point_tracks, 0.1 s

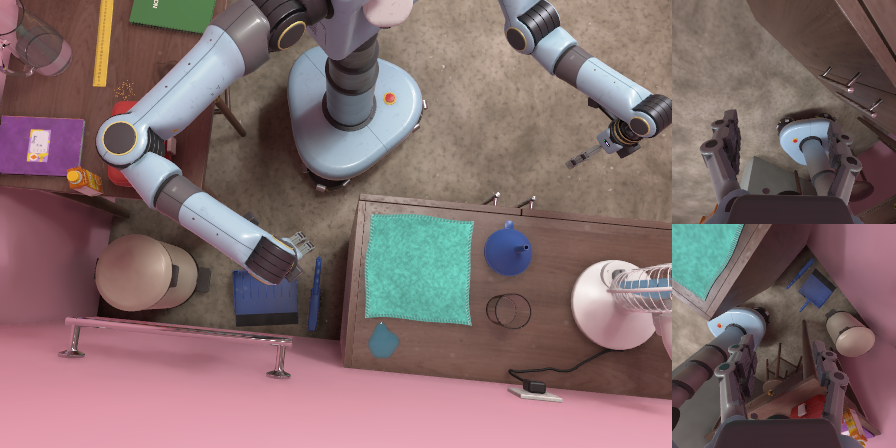R -99 69 1105, 5 4 100, -75 66 1, 72. L 609 -171 1255, -7 18 98, -85 51 -16, 101. Camera 2055, 0 -14 -99
0: (279.8, 257.2, 0.985)
1: (304.7, 241.2, 1.104)
2: (272.4, 269.7, 1.105)
10: (617.5, 134.7, 1.138)
11: (567.9, 164.4, 1.246)
12: (606.6, 140.1, 1.265)

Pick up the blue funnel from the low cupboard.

0: (285.6, 258.8, 1.022)
1: (309.7, 242.3, 1.134)
2: (292.2, 259.6, 1.145)
10: (609.9, 143.2, 1.142)
11: (564.7, 170.6, 1.246)
12: (591.9, 160.8, 1.265)
